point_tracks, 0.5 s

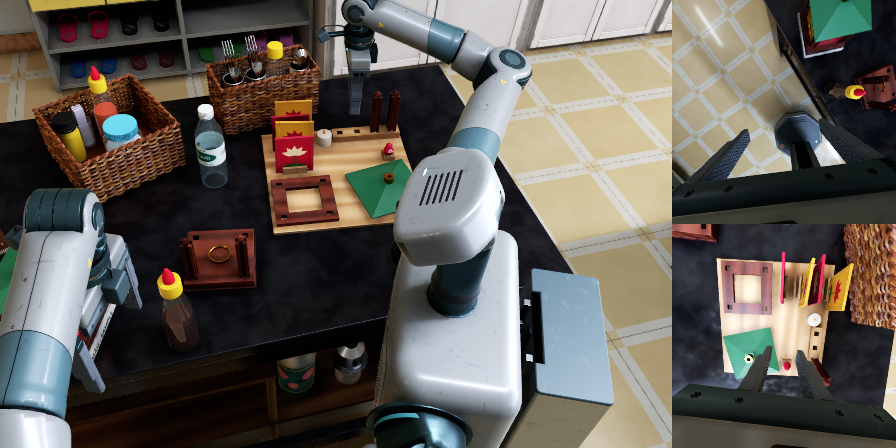R 44 -297 1576, -4 67 74, -7 -74 67, 44. L -317 167 920, -4 67 75, 16 -73 66, 128. Base. Camera 1188, 4 -66 -75
0: (355.9, 59.8, 1.488)
1: (353.9, 110.0, 1.555)
2: (351.7, 94.0, 1.598)
10: (92.9, 290.8, 0.830)
11: (132.5, 298.2, 0.969)
12: (91.7, 386.7, 0.871)
base: (0.000, 0.000, 0.000)

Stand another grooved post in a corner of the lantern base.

0: (381.3, 39.0, 1.569)
1: (378.0, 87.4, 1.637)
2: (375.6, 72.5, 1.680)
10: (92.8, 290.6, 0.830)
11: (132.4, 297.9, 0.969)
12: (91.6, 386.4, 0.871)
